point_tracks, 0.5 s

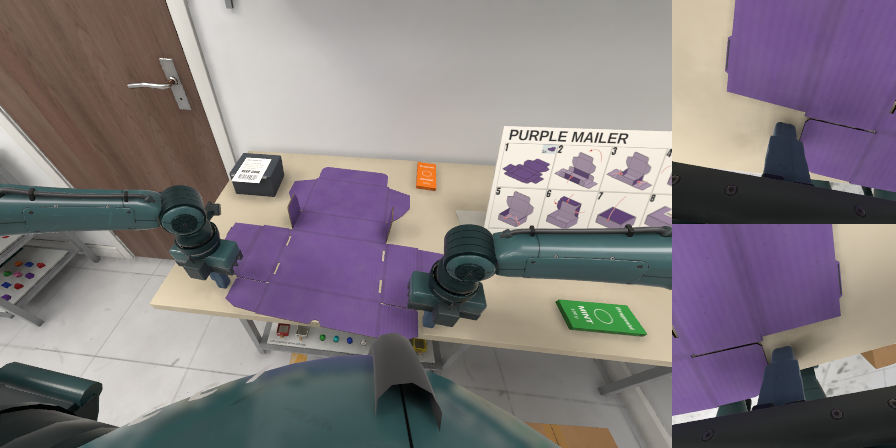R 178 183 506, 0 69 72, 98 15 -14, 0. L -240 122 565, 0 69 72, 98 14 -13, 0. Base. Head 11 46. Camera 503, 0 -70 -72
0: (447.5, 286.4, 0.420)
1: (422.8, 318.1, 0.507)
2: (433.6, 320.2, 0.505)
10: (201.8, 244.8, 0.478)
11: (226.5, 281.3, 0.564)
12: (217.8, 279.7, 0.567)
base: (0.000, 0.000, 0.000)
head: (0.187, 0.803)

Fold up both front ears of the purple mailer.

0: (440.2, 287.2, 0.418)
1: (416.5, 318.9, 0.506)
2: (427.5, 321.1, 0.503)
10: (207.0, 246.9, 0.476)
11: (231.1, 283.4, 0.561)
12: (222.3, 281.7, 0.563)
head: (0.186, 0.800)
